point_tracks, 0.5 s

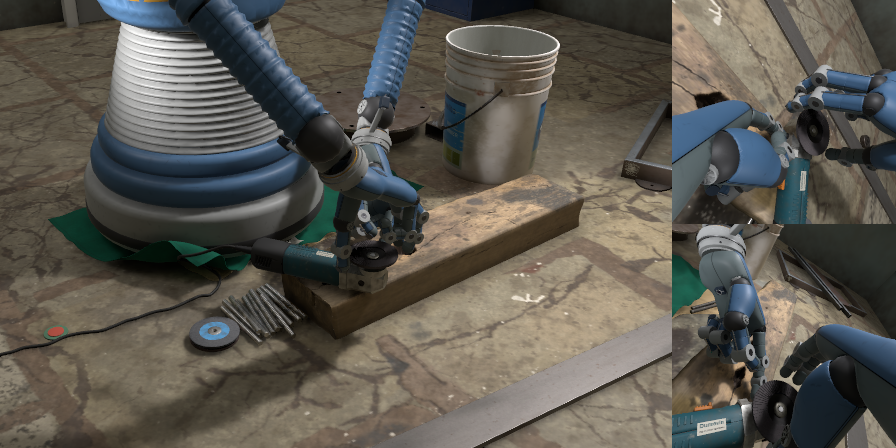R 75 49 1529, -1 87 50, 84 -26 48, 119, tips 26 2 198, 41 147 200, 11 147 200, -18 65 106. L 6 7 1623, -67 56 -49, -63 -78 -3, 0, tips 55 -124 151, 50 -175 193, 10 -65 103, -18 -60 95. Camera 976, 1 -87 -49
0: (375.5, 193.7, 1.469)
1: (343.6, 258.2, 1.496)
2: (401.5, 238.5, 1.562)
3: (0.026, 0.002, 0.198)
4: (0.041, 0.147, 0.200)
5: (0.011, 0.147, 0.200)
6: (-0.018, 0.065, 0.106)
10: (375.0, 195.1, 1.682)
11: (334.8, 222.7, 1.623)
12: (340.9, 230.2, 1.624)
13: (0.055, -0.124, 0.151)
14: (0.050, -0.175, 0.193)
15: (0.010, -0.065, 0.103)
16: (-0.018, -0.060, 0.095)

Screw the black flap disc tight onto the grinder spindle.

0: (376.1, 193.8, 1.469)
1: (350.6, 256.0, 1.503)
2: (395.8, 240.9, 1.554)
3: (0.026, 0.019, 0.198)
4: (0.041, 0.131, 0.200)
5: (0.011, 0.128, 0.200)
10: (375.1, 195.4, 1.682)
11: (334.8, 222.9, 1.623)
12: (340.8, 230.4, 1.624)
14: (0.051, -0.176, 0.193)
15: (0.009, -0.065, 0.104)
